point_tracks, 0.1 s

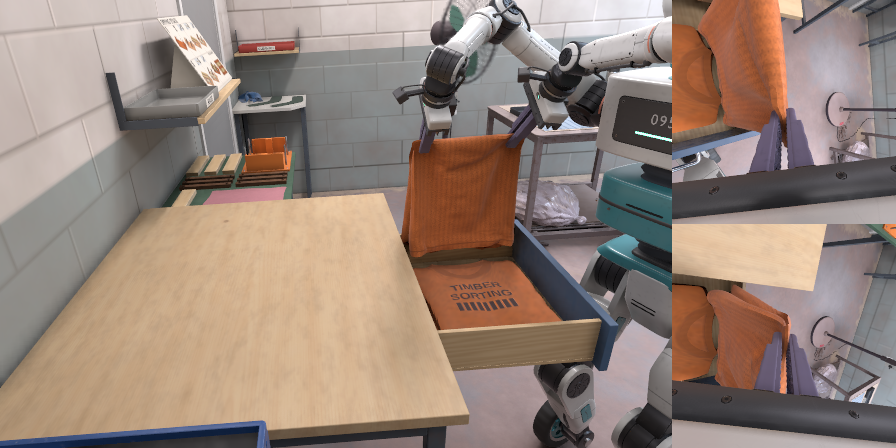R 216 -193 1145, 1 47 88, -7 -88 47, 7. L 434 -207 1151, -21 47 86, -8 -88 47, 8. Base. Camera 694, -5 -90 -43
0: (431.6, 111.5, 1.039)
1: (423.9, 149.2, 1.138)
2: (422.1, 140.2, 1.151)
10: (538.6, 105.7, 1.049)
11: (509.1, 134.7, 1.158)
12: (511.9, 143.7, 1.145)
base: (0.000, 0.000, 0.000)

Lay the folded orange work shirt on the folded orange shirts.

0: (431.1, 117.3, 1.047)
1: (423.2, 152.9, 1.149)
2: (421.6, 144.9, 1.160)
10: (536.6, 111.3, 1.058)
11: (507.6, 139.3, 1.167)
12: (510.1, 147.3, 1.156)
